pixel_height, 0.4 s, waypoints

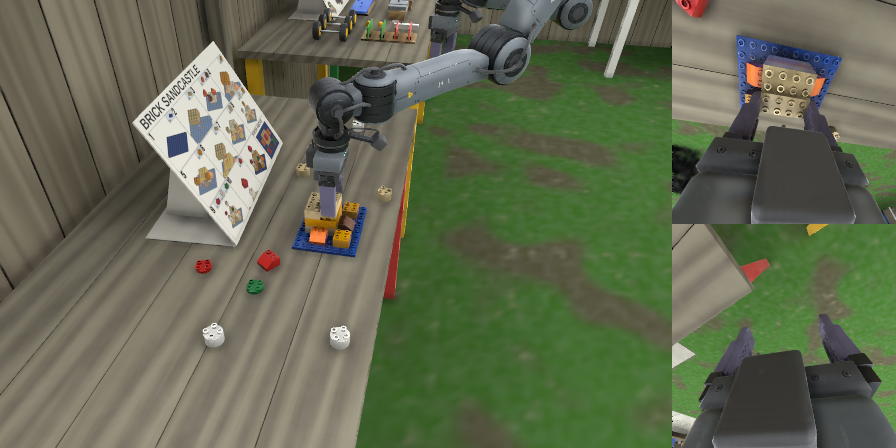R 303 520 1431, 0 100 0, 53 0 85, 94. L -8 585 823, 0 100 0, 20 0 98, 63. Base. Camera 660, 0 62 79, 100 0 0

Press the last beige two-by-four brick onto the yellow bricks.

R441057140 L332203063500500500490 B500500500
